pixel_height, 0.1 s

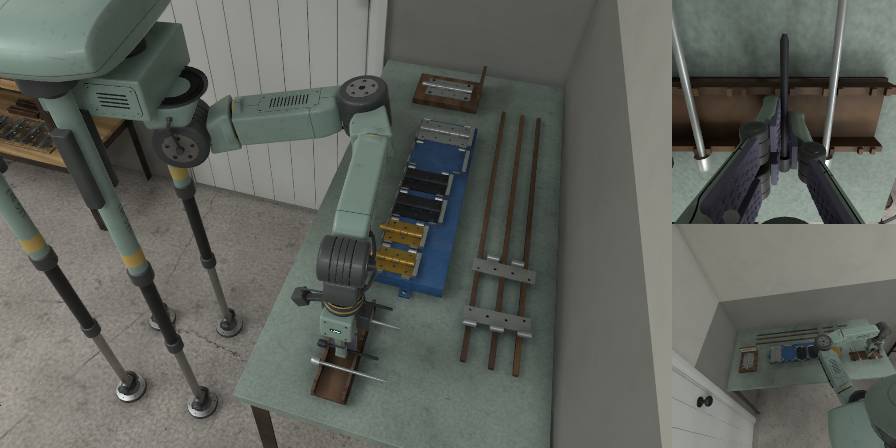R 11 832 454, 0 100 0, -30 0 -95, 5. Base. Camera 869, 0 75 67, 100 0 0

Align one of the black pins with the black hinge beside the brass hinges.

R342342048500500500495
